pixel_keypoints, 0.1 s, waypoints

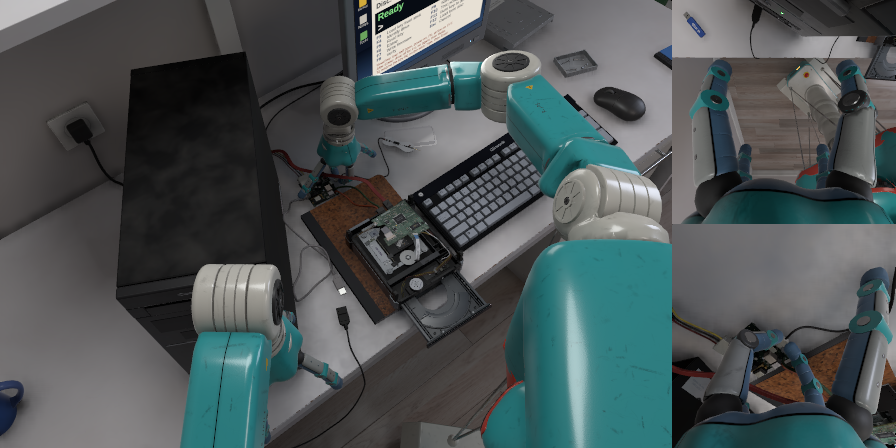R 6 -101 1153, 0 53 85, 59 68 -43, 7, tips 0 -11 123, 90 0 114, 0 10 122, -93 0 111. L -72 184 674, 7 53 84, 16 -84 52, 126, tips 0 73 123, 73 0 123, 0 -73 123, -73 0 123. Camera 937, -7 -53 -84

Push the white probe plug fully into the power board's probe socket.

R505369501499422499504432500t500501499i500500500m500498499r499500499 L422669500452639500427814500
